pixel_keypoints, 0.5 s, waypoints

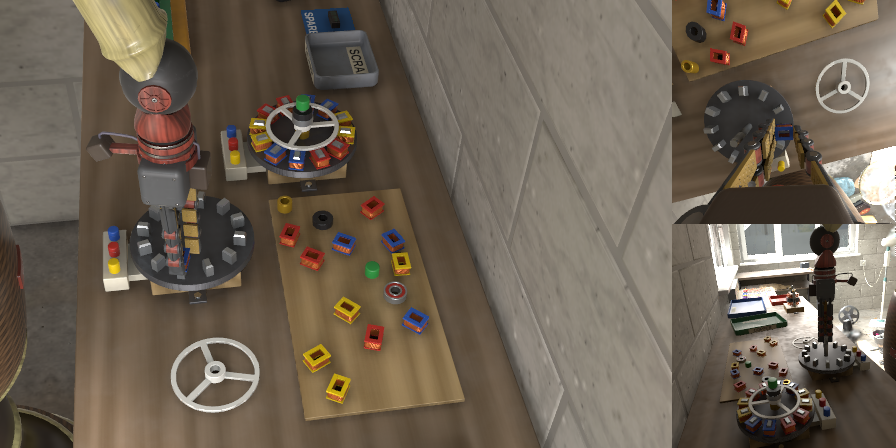R -201 34 1204, -4 69 72, -8 72 -69, 27. Camera 984, 4 -69 -72

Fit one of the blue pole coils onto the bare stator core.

R339456514349537511343573515
